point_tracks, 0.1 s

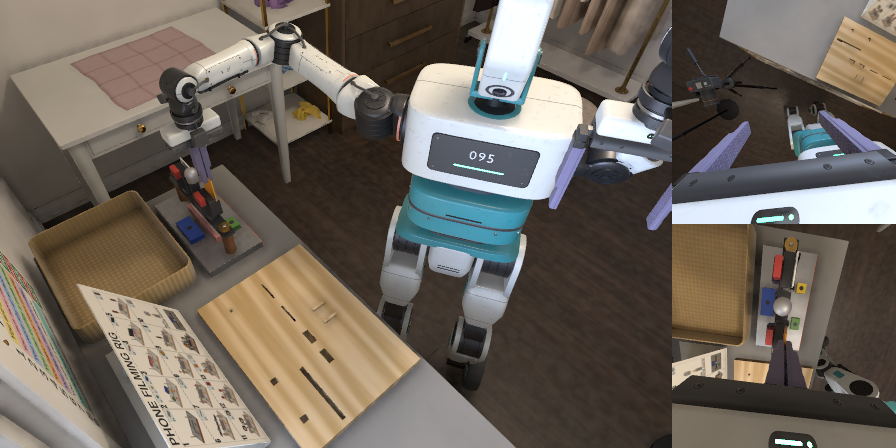R -328 -120 1188, 1 67 74, 77 -48 42, 2. L 403 -23 709, 1 67 75, -95 -23 22, 128. Base. Camera 1052, -1 -67 -75
0: (193.4, 137.0, 1.099)
1: (200.9, 177.2, 1.183)
2: (208.5, 173.4, 1.192)
10: (640.9, 144.4, 0.619)
11: (551.3, 196.7, 0.724)
12: (656.8, 218.8, 0.693)
base: (0.000, 0.000, 0.000)

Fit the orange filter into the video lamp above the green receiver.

0: (193.9, 138.8, 1.102)
1: (201.7, 178.5, 1.187)
2: (208.6, 175.0, 1.196)
